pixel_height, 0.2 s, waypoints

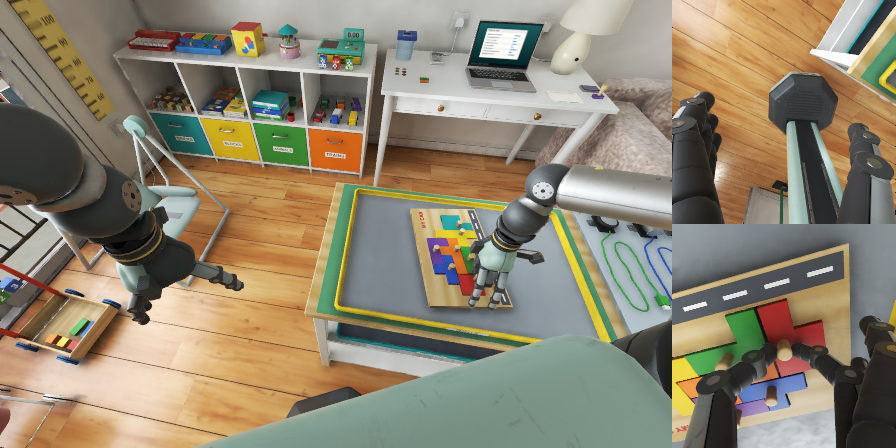R 376 653 334, -1 100 -6, -18 -6 -98, 12, tips 0 -15 144, 23 79 145, 0 15 146, -23 78 145. L -248 439 190, 0 100 0, 97 0 25, 126, tips 0 76 145, 23 -74 147, 0 -74 147, -23 -74 147. Base. Camera 695, 0 79 61, 100 0 0

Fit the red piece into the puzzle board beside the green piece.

R477275044500500500516t500490501i500514492m500506500r500517489 L190293256500500500500 B500500500
